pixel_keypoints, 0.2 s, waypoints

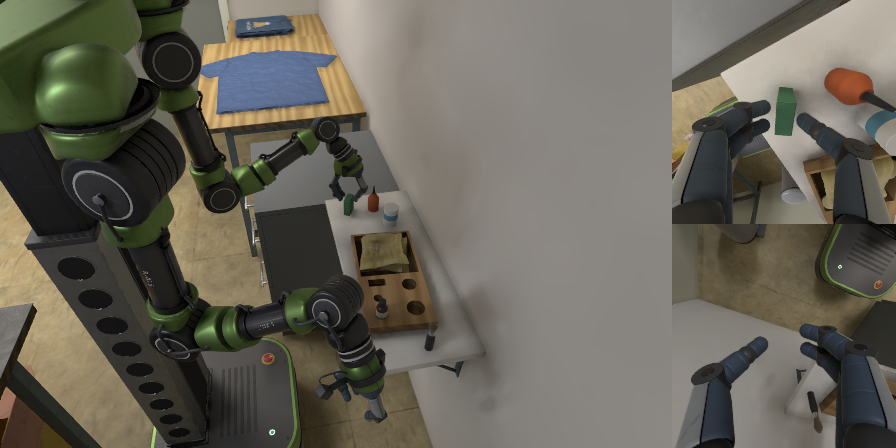R 45 332 799, 2 75 67, -58 -54 62, 35, tips 0 -27 145, 12 25 147, -12 25 147. L 40 -88 1357, 2 75 67, 94 22 -27, 28, tips 0 23 144, 12 -23 146, -12 -23 146. Base. Camera 904, -2 -74 -67

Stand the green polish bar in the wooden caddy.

R525714500533784498514745502t500500500i500500500m500500500 L511415506517463506505460504t500498500i500502500m500502500 B500500500
